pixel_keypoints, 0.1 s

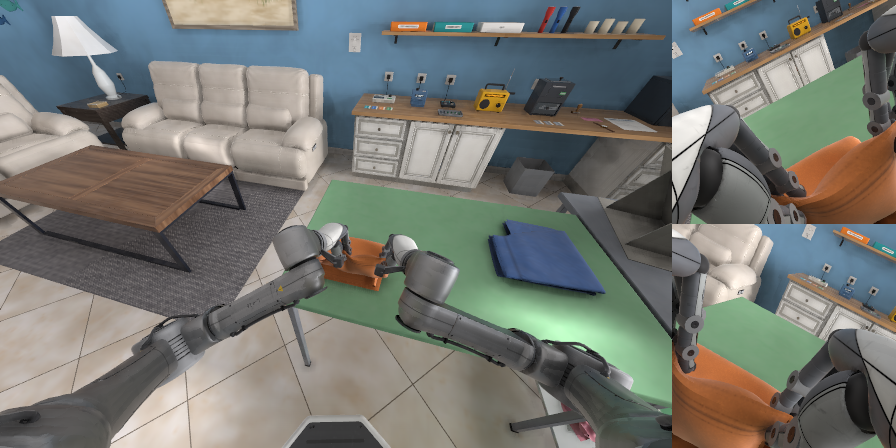R 139 106 641, -18 51 84, 15 -83 54, 0, tips 17 42 134, 26 57 137, 6 57 136, -11 52 131. L 27 84 663, 29 60 75, -35 80 -50, 3, tips 16 -35 135, 26 -54 136, 7 -55 137, -11 -52 131. Base. Camera 636, 0 -73 -69

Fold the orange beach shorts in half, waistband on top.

R564539502546567508546557506t502518494i496485494m500492496r500501500 L494518504507552511508546503t506458480i493523489m499514493r500500500 B500500500
